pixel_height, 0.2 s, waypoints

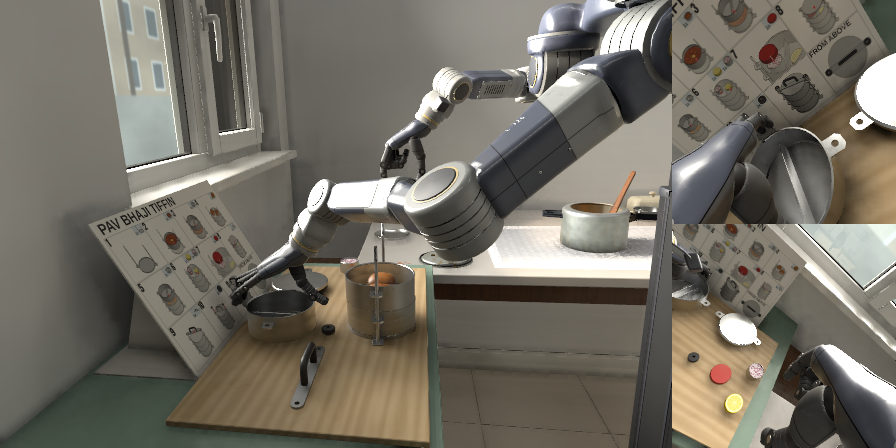R 151 180 1110, 0 100 0, -98 0 17, 43, tips 15 7 124, 14 87 125, 6 44 74, -10 40 66, -22 39 59. L -122 374 837, 0 100 0, 98 0 -21, 96, tips 15 37 106, 21 -130 107, 4 -131 108, -12 -131 105, -31 -125 83. Base. Camera 429, -1 25 97, 100 5 0

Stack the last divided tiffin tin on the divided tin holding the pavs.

R401177249500500500501t501500500i500500500m500500499r500500500l501500499 L282306050500500500500t500500500i500500500m500500500r500500500l500500500 B500500500
